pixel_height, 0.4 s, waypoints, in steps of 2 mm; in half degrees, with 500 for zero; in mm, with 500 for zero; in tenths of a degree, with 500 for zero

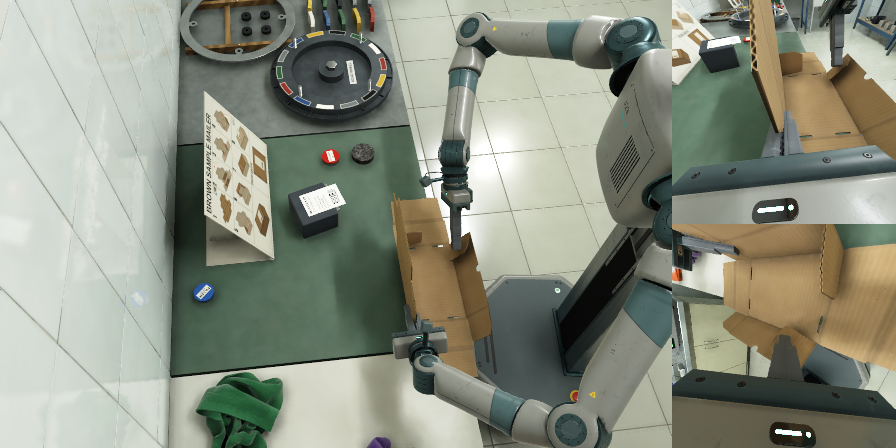R 329 1520 886, 8 77 -64, -9 64 76, 0. L 188 1518 688, -6 53 85, 99 -7 11, 3. Base. Camera 2399, 0 85 53, 100 0 0

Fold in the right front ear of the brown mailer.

R440224444500501500500 L409309439500499501498 B500500500
